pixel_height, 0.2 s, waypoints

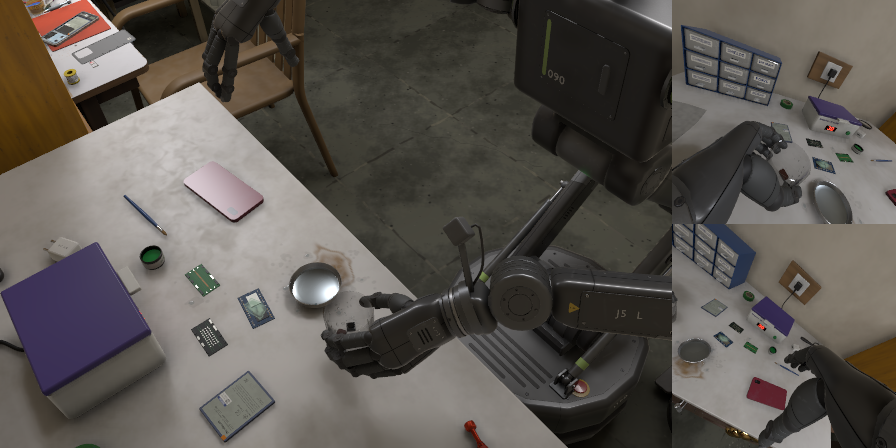R -161 532 764, 0 100 0, -82 0 -58, 96, tips 15 -12 123, 21 106 124, 4 106 125, -13 107 122, -28 104 102. L -44 699 448, -65 54 54, 66 3 75, 57, tips 15 -12 124, 21 -84 125, 5 -84 125, -12 -82 122, -27 -81 109. Camera 784, -7 75 66, 100 9 0

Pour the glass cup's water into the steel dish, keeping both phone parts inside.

R257075251 L353330062506498502485t501473495i500515499m500509499r501504499l500500500
